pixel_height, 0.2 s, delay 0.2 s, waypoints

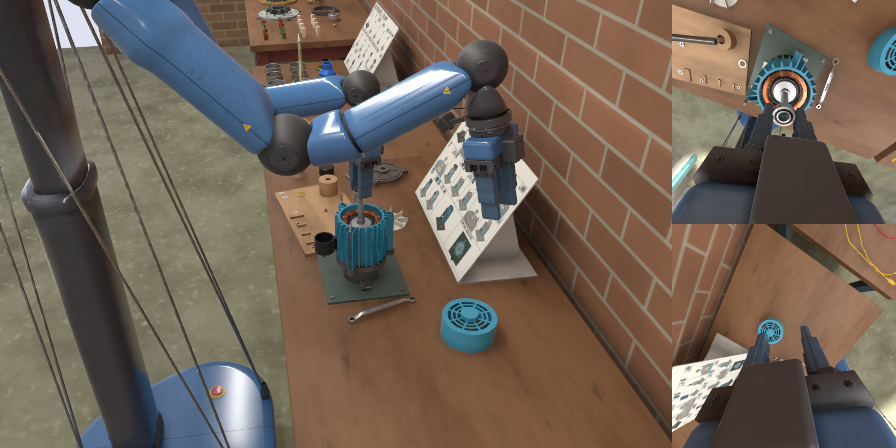R 252 524 848, 20 97 -17, -64 0 -77, 46. L 39 668 1160, 0 100 0, 40 0 -92, 31. Base. Camera 906, -1 55 84, 100 2 0

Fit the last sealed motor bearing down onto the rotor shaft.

R498204381501501501500 L360197213499499499490 B500500500
